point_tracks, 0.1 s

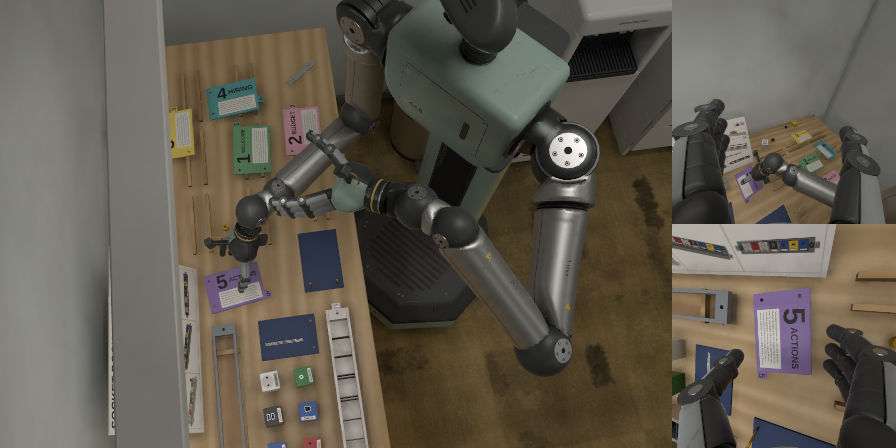R -255 114 1741, -26 61 75, -31 -79 53, 95, tips 0 -57 145, 23 56 147, 0 56 147, -23 55 147. L -70 -94 1238, -89 -28 36, 38 -88 27, 126, tips 0 76 145, 23 -74 147, 0 -74 147, -23 -74 147. Base. Camera 1758, -1 -33 -94
0: (243.2, 239.9, 1.651)
1: (240.8, 286.3, 1.710)
2: (230.5, 249.4, 1.771)
3: (0.000, -0.057, 0.145)
4: (0.023, 0.056, 0.147)
5: (0.000, 0.056, 0.147)
6: (-0.023, 0.055, 0.147)
10: (356.2, 188.5, 1.195)
11: (312.5, 137.2, 1.257)
12: (280.5, 206.4, 1.218)
13: (0.000, 0.076, 0.145)
14: (0.023, -0.074, 0.147)
15: (0.000, -0.074, 0.147)
16: (-0.023, -0.074, 0.147)
base: (0.000, 0.000, 0.000)

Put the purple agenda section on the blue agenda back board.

0: (227.7, 256.3, 1.635)
1: (233.8, 296.4, 1.716)
2: (223.9, 256.1, 1.764)
4: (0.023, 0.056, 0.146)
5: (0.000, 0.056, 0.146)
10: (354.8, 188.6, 1.195)
11: (311.2, 137.4, 1.258)
12: (279.2, 206.6, 1.219)
